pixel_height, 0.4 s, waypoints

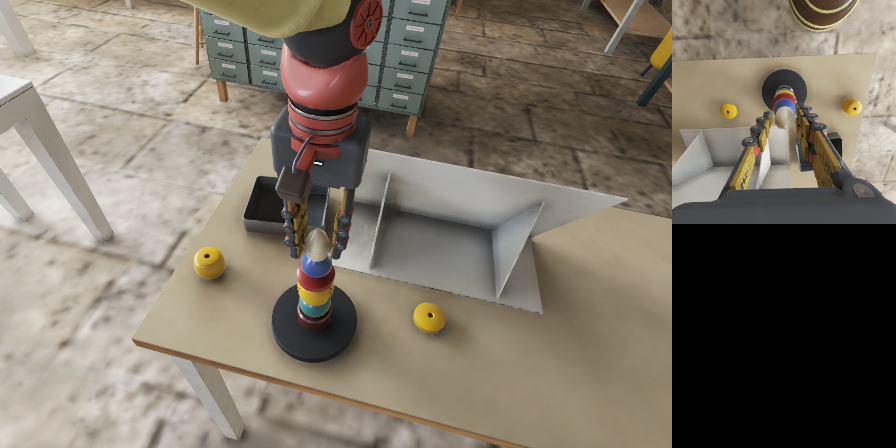R 0 375 305, 0 100 0, -97 0 23, 38. Camera 604, 5 74 67, 100 -6 0

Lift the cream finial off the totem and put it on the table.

R317240228501601500500
